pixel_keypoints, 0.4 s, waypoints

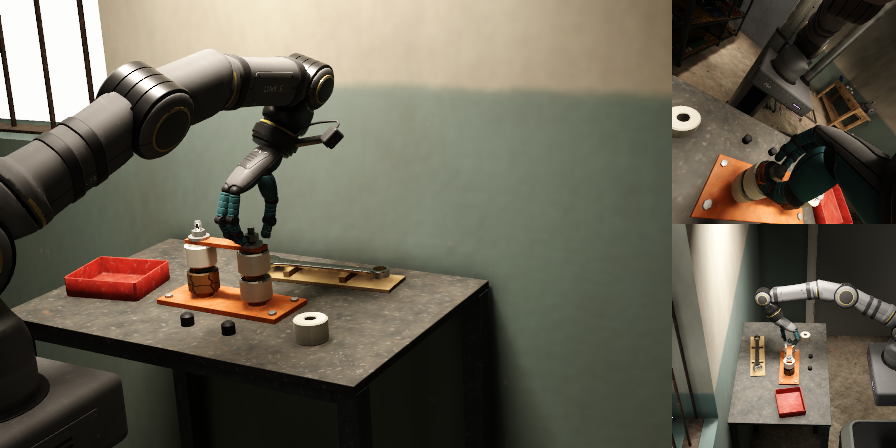R -111 12 1436, 7 96 28, -84 21 -50, 26, tips 13 20 104, 20 59 105, 5 59 105. Base. Camera 1319, -6 -96 -28

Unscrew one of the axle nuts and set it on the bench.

R408382500430514487402512513t500499500i500500500m500500500 B500500500
